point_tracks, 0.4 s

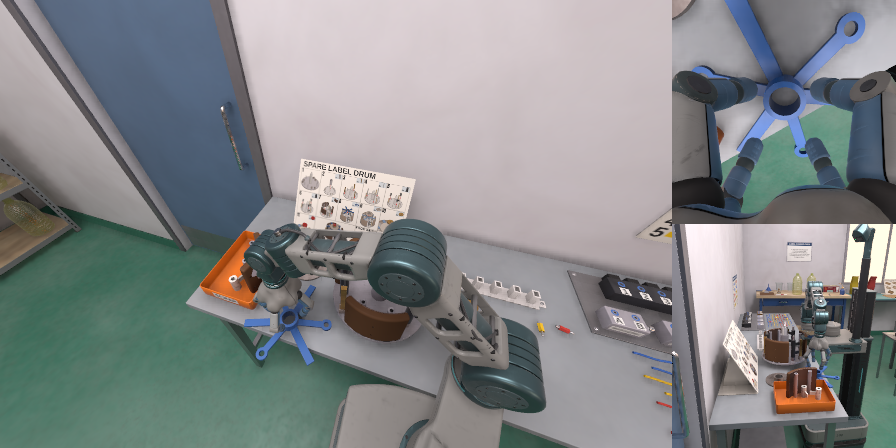R -141 241 688, 0 70 71, -14 70 -70, 76, tips 0 -48 157, 47 0 158, 0 48 157, -47 0 157. Base. Camera 740, 0 -70 -71
0: (278.0, 286.3, 0.603)
1: (289.8, 293.0, 0.721)
2: (280.0, 325.4, 0.654)
3: (0.000, -0.048, 0.157)
4: (0.047, 0.000, 0.158)
5: (0.000, 0.048, 0.157)
6: (-0.047, 0.000, 0.157)
base: (0.000, 0.000, 0.000)

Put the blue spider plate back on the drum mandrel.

0: (279.8, 291.6, 0.620)
1: (290.9, 297.3, 0.739)
2: (281.8, 329.1, 0.672)
4: (0.048, 0.000, 0.158)
5: (0.000, 0.047, 0.158)
6: (-0.047, 0.000, 0.158)
